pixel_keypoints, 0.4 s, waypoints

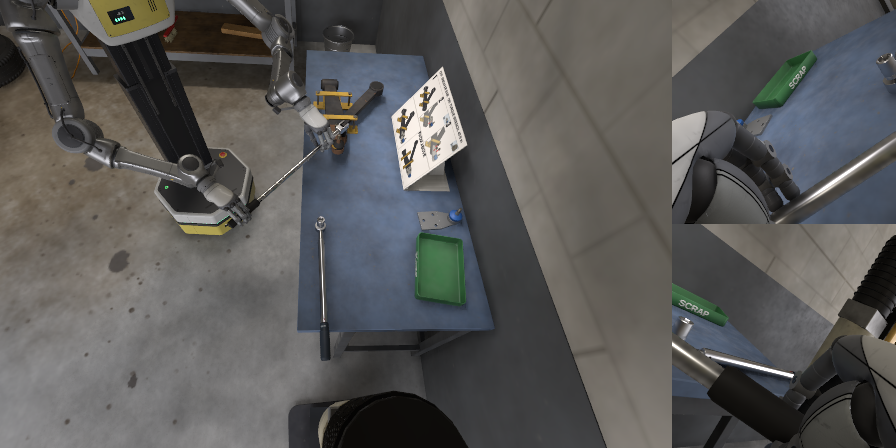R -311 -22 1089, 39 67 63, 65 28 -70, 5, tips 17 40 134, 24 61 135, 6 61 135, -11 61 132. L -62 -297 1204, 13 56 81, -74 -49 46, 25, tips 15 -30 134, 25 -71 135, 6 -71 135, -11 -72 131. Base. Camera 1025, 7 -50 -87

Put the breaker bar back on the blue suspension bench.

R388450498407487495410489502t503513496i500494499m500501501r500499499 L477343500480380498486384502t501495500i500506500m500506500r500506500 B500500500
